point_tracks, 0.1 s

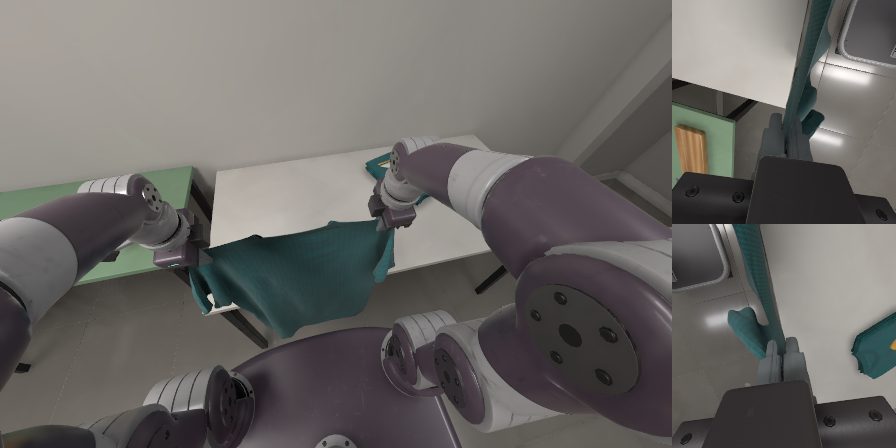R 107 -1 557, -6 42 91, -21 -89 40, 6. L -276 68 502, -5 42 91, 22 89 -40, 7. Base. Camera 1674, 0 -61 -79
0: (395.8, 195.7, 0.448)
1: (382.7, 227.7, 0.552)
2: (379.4, 217.6, 0.563)
10: (169.8, 233.7, 0.394)
11: (202.6, 261.6, 0.497)
12: (202.7, 249.5, 0.508)
base: (0.000, 0.000, 0.000)

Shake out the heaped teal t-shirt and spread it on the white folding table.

0: (393.7, 203.1, 0.465)
1: (381.3, 232.5, 0.569)
2: (378.3, 223.2, 0.578)
10: (176.1, 241.1, 0.409)
11: (206.7, 266.2, 0.513)
12: (206.6, 255.3, 0.523)
